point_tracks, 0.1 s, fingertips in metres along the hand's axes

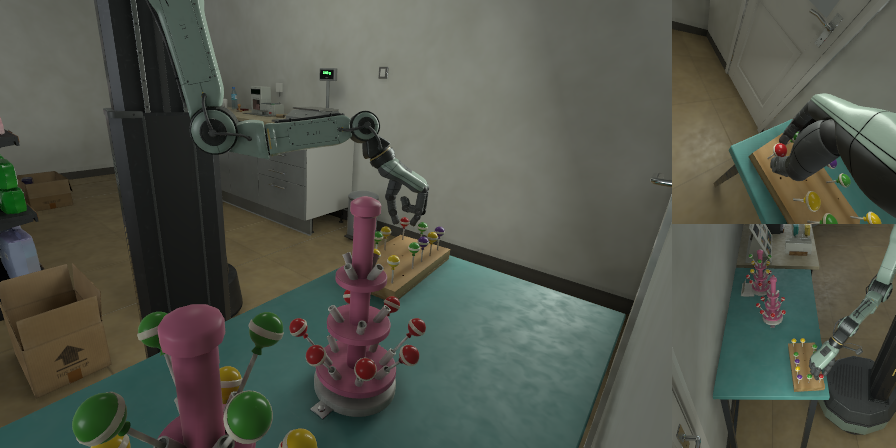R 182 -13 1006, -3 93 36, 98 9 -16, 14, tips 20 32 149, 21 77 151, 8 52 89, -14 48 80. Base. Camera 418, 3 -94 -35
0: (409.2, 172.9, 0.963)
1: (398.2, 217.3, 1.009)
2: (411.2, 218.5, 1.003)
3 thumb: (0.020, 0.032, 0.149)
4 index: (0.021, 0.077, 0.151)
5 middle: (0.008, 0.052, 0.089)
6 ring: (-0.014, 0.048, 0.080)
base: (0.000, 0.000, 0.000)

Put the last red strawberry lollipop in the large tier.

0: (409.7, 173.0, 0.963)
1: (401.3, 217.6, 1.008)
2: (409.0, 218.3, 1.005)
3 thumb: (0.020, 0.036, 0.149)
4 index: (0.022, 0.071, 0.151)
5 middle: (0.008, 0.052, 0.088)
